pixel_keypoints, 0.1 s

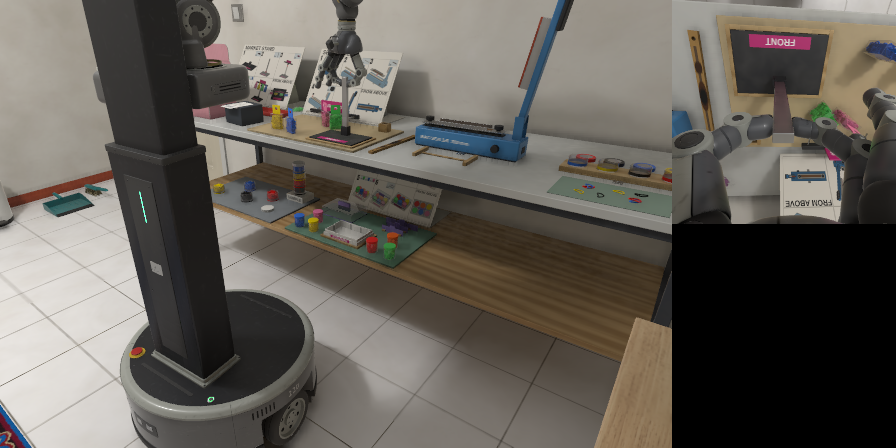R 30 -474 1543, -2 89 45, -78 -30 55, 14, tips 0 -21 157, 30 95 176, 0 16 159, -30 95 176. Base. Camera 1211, -2 -90 -43

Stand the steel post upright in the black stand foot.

R509238500517296493500291507t500466523i500517491m500535523r500517491 B500500500
